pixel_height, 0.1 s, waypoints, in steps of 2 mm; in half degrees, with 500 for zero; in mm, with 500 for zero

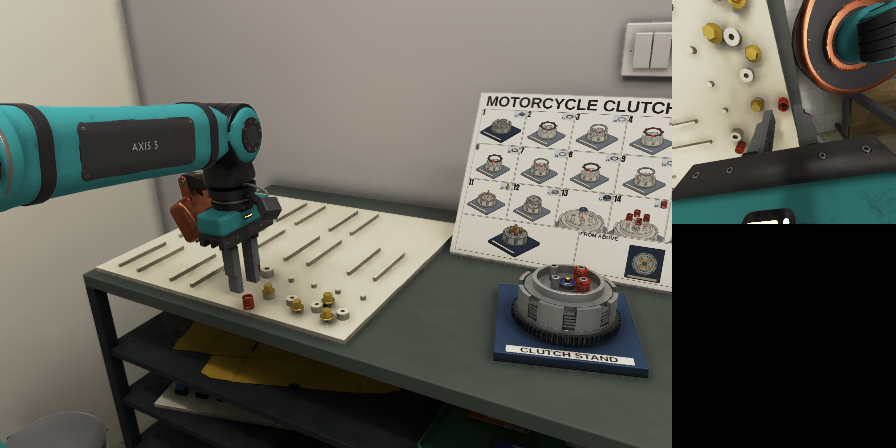R -162 394 783, 0 100 0, -53 0 -85, 27. Camera 1312, -2 37 93, 100 6 0

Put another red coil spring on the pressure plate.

R245283455500500500500
